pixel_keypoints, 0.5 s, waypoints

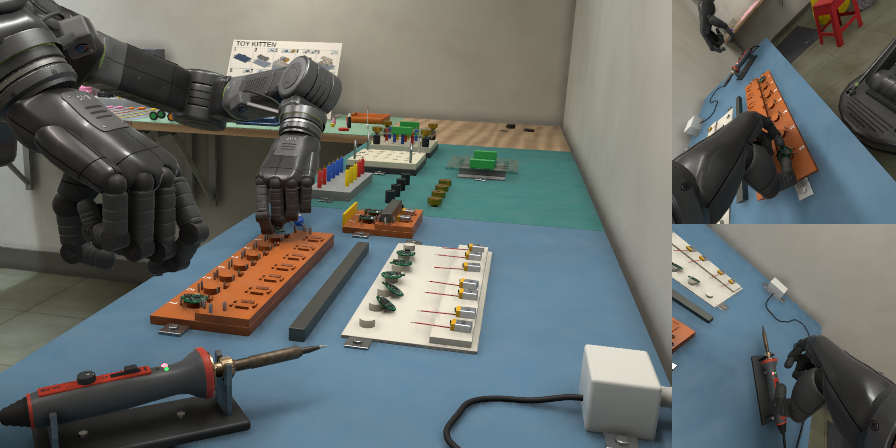R -150 39 536, -3 97 24, 97 8 -22, 15, tips 17 26 107, 18 68 108, 6 43 74, -10 40 66, -22 39 60. L -83 14 1014, -3 97 24, 24 -23 94, 9, tips 18 -29 107, 18 -63 108, 6 -44 65, -10 -41 59, -21 -41 53. Base. Camera 1066, 3 -97 -25

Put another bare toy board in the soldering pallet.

R288331500270574501319582499t500500500i500500500m500500500r500500500l501500499 L439393502441518500436524504t500498498i501504499m500500500r500500500l501500500 B500500500
